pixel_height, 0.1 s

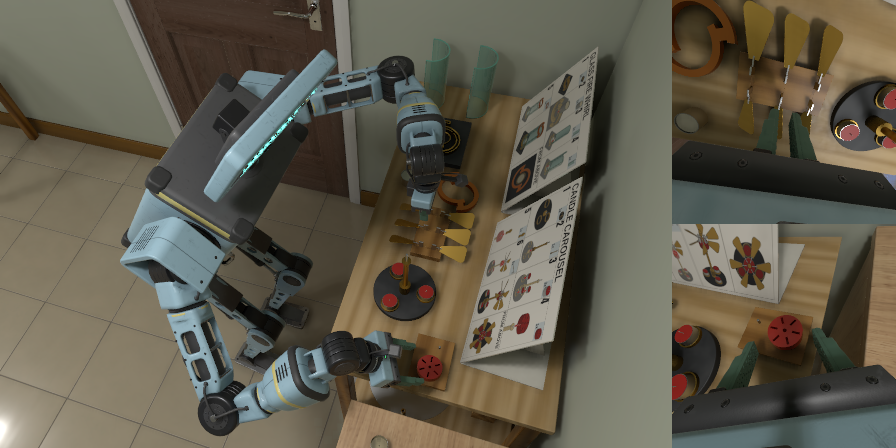R 87 1242 443, 75 65 11, 14 0 -99, 72. L 145 1207 834, 4 100 -2, -31 0 -95, 15. Base. Camera 1311, -6 83 56, 100 7 0

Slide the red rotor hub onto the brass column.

R413363068500500500500 L424212104
